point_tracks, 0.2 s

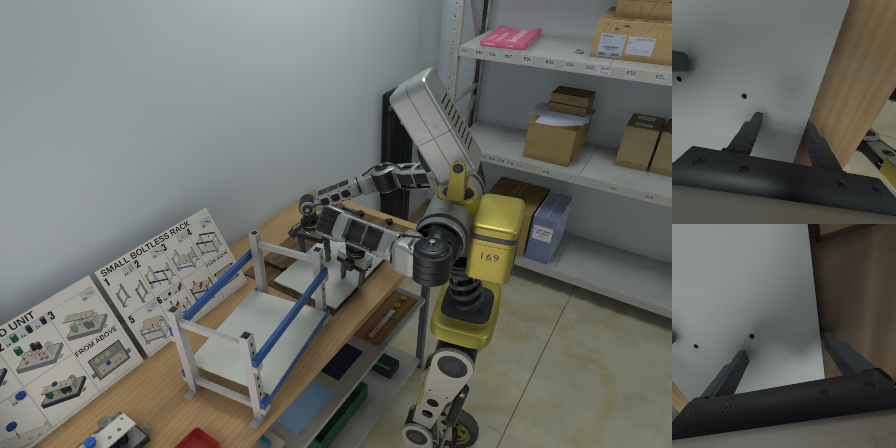R -75 112 1839, 11 86 50, -82 -20 53, 104. L 55 191 1714, -8 78 62, 82 40 -40, 59. Base. Camera 1943, -3 -83 -55
0: (310.3, 225.6, 1.779)
1: (328.3, 257.2, 1.806)
2: (301.6, 249.4, 1.872)
10: (354.4, 252.4, 1.640)
11: (360.4, 283.4, 1.699)
12: (341.4, 273.3, 1.730)
base: (0.000, 0.000, 0.000)

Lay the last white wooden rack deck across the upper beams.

0: (312.8, 226.5, 1.774)
1: (330.6, 258.3, 1.802)
2: (303.8, 250.3, 1.867)
10: (352.3, 251.7, 1.644)
11: (358.3, 282.6, 1.702)
12: (339.5, 272.4, 1.734)
